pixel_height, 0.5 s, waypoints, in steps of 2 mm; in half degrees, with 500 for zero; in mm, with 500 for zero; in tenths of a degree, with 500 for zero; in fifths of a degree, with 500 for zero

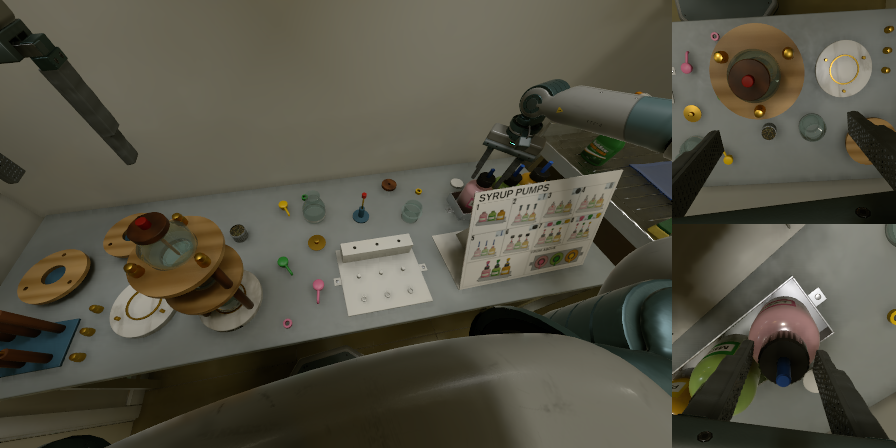R 484 543 553, 2 100 3, -80 0 60, 62. L -354 211 247, 0 100 0, -97 0 -26, 128. Base. Head -15 55. Camera 1492, 0 82 57, 100 0 0

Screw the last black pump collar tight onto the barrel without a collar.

R486178475496443502500 L068161640500500500500 B500500500 E500500
